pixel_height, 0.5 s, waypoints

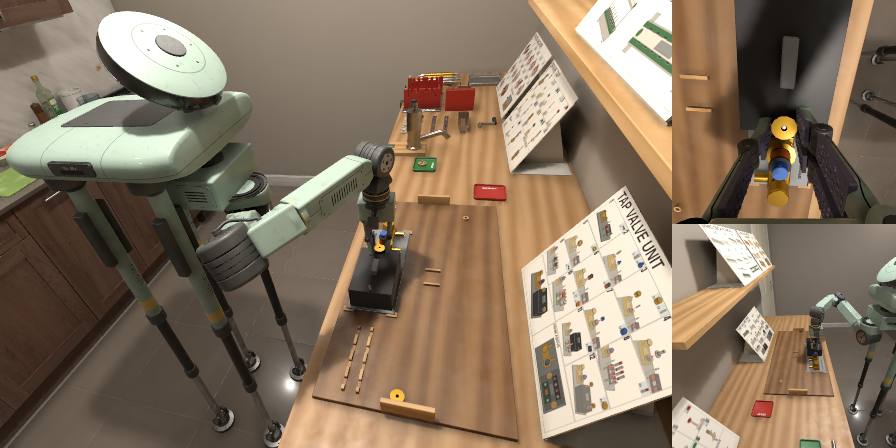R 34 627 724, 0 100 0, -98 0 20, 26. Base. Camera 727, -7 60 80, 99 12 0

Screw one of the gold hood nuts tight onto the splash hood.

R379244100500486500515 B500500500
